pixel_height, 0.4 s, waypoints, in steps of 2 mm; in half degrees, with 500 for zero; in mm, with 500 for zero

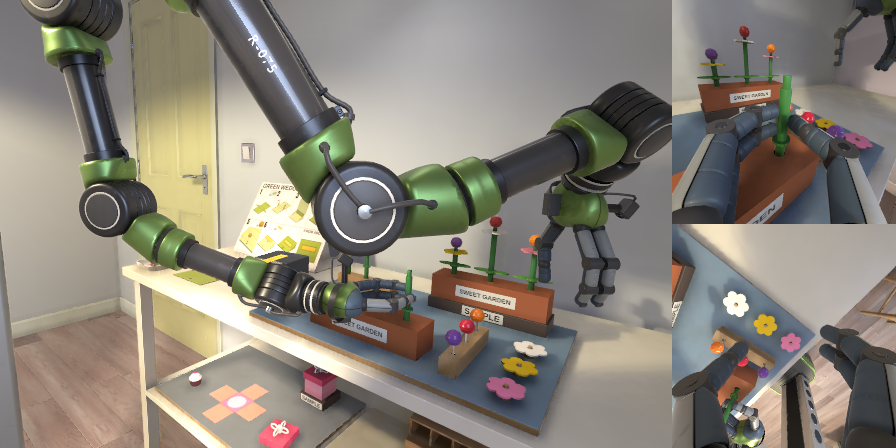R 345 168 537, 0 100 0, 9 0 -100, 79, tips 0 -49 146, 12 47 147, -12 47 147. L 132 240 664, 98 0 21, 21 1 -98, 8, tips 0 12 146, 12 -13 146, -12 -13 146. Camera 1114, 0 16 99, 100 -3 0

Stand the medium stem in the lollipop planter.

R565282473500500500501t500500500i500500500m500500500 L400296437500500500507t500504500i500496500m500496501
